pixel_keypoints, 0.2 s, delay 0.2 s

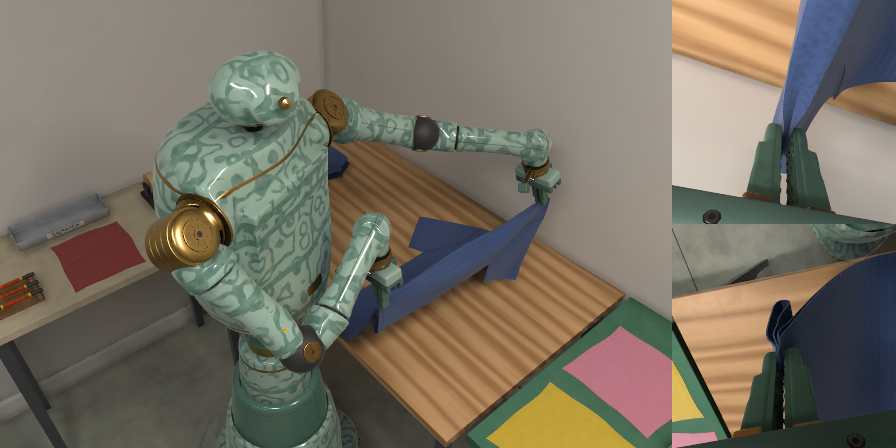R 108 181 1368, 15 80 59, -62 -38 68, 4. L 579 -67 1657, 34 66 68, -63 -37 68, 6. Base. Camera 1245, -2 -77 -64

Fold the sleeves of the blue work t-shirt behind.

R542552455556619450551614448 L700404470704451469715455463 B500500500
